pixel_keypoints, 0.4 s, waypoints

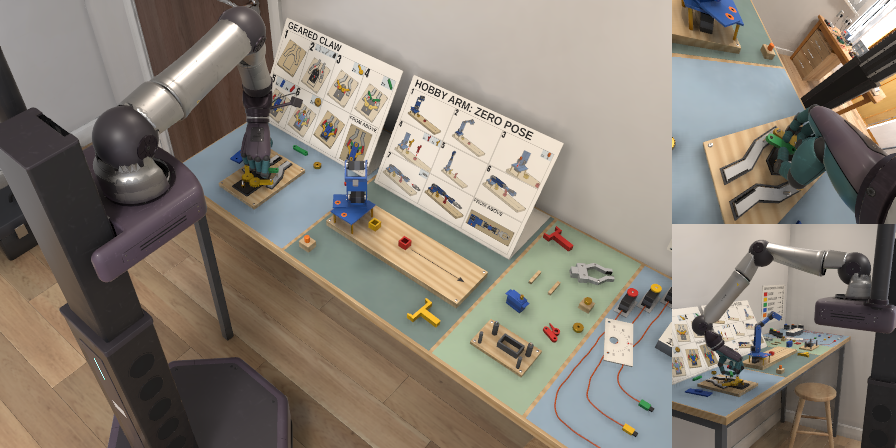R -186 -136 1834, 3 70 72, -4 72 -69, 2, tips 17 34 106, 19 57 108, 7 45 63, -11 42 56, -22 42 51. Base. Camera 1248, -3 -70 -72

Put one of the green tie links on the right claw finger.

R425375504430425503430430506t501504498i501496498m500499501r500500500l500500500 B500500500
